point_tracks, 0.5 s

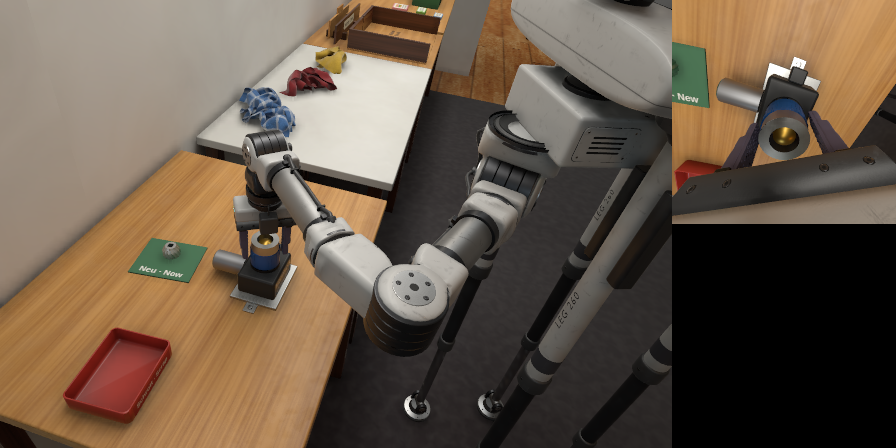R -141 50 904, -11 77 63, 96 -10 28, 67. Base. Camera 718, 10 -77 -63
0: (264.5, 199.8, 0.828)
1: (241.7, 250.6, 0.892)
2: (285.8, 245.7, 0.916)
base: (0.000, 0.000, 0.000)

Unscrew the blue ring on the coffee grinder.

0: (264.5, 199.7, 0.828)
1: (250.3, 236.8, 0.925)
2: (278.4, 260.1, 0.882)
